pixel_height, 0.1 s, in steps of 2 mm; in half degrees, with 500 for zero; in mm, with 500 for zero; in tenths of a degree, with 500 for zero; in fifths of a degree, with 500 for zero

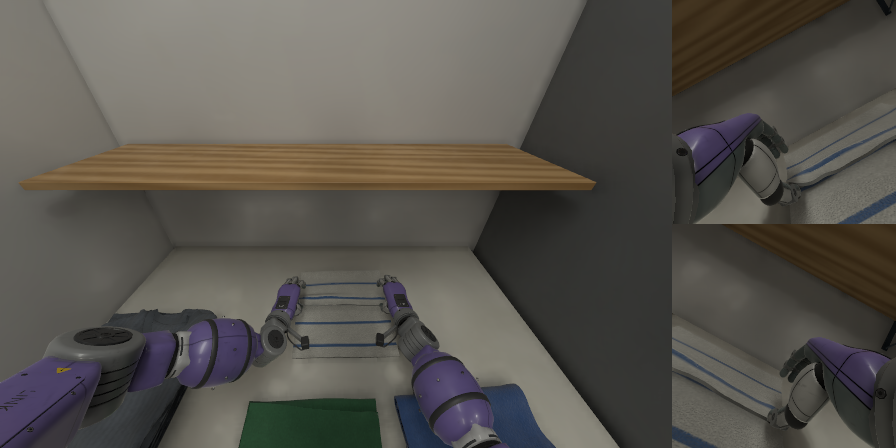R 149 604 474, -14 77 62, 1 -63 78, 50, tips 15 14 124, 21 79 125, 4 79 125, -13 80 122. L -113 605 468, 15 77 62, 0 63 -78, 49, tips 15 -15 124, 21 -79 125, 4 -79 125, -12 -79 122. Base. Head 0 34. Camera 1453, 0 56 83, 100 0 0

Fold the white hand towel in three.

R382298425500500500501t500500500i500500500m500500500r501500500 L299300424500500500501t500500500i500500500m500500500r500500500 B500500500 E500500
